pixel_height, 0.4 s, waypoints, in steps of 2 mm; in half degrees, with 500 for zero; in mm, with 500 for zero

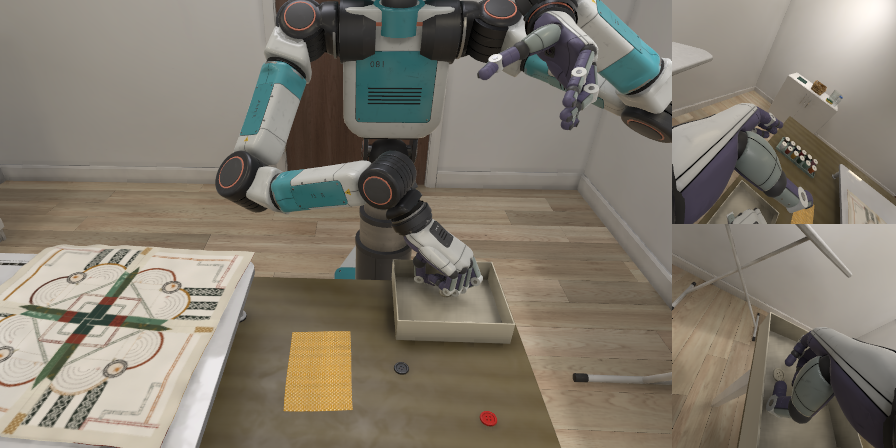R 176 523 606, 0 100 0, 90 0 -44, 10, tips 17 27 104, 18 68 105, 7 36 87, -9 31 79, -18 33 70. L 229 169 565, -74 42 -53, -63 -13 76, 93, tips 15 10 122, 21 -103 119, 4 -105 123, -13 -106 119, -28 -101 98. Camera 1273, -1 54 84, 100 1 0

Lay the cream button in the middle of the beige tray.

R444295369500499500501t500500501i500500499m500500500r500500500l500500500
